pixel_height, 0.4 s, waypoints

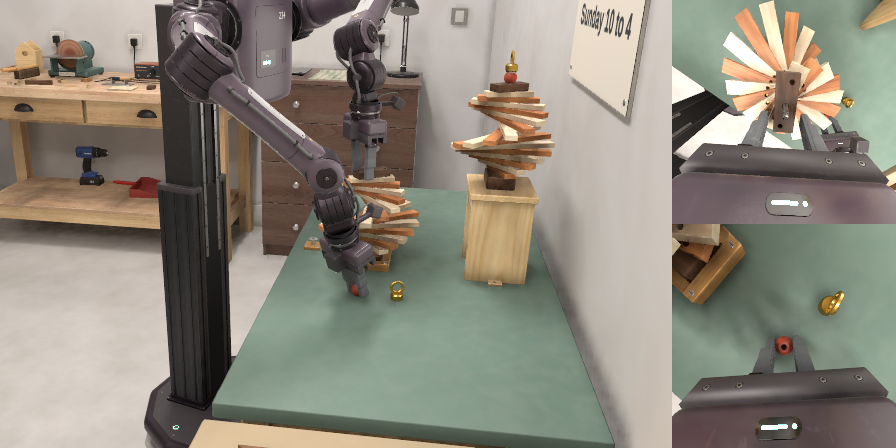R 59 611 1283, 26 94 22, 65 0 -76, 24. L 68 410 1455, 0 100 0, 47 1 -88, 44. Base. Camera 627, 1 34 94, 100 -2 0

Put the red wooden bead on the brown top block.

R358278036500500500476 L360161236499496499500 B500500500
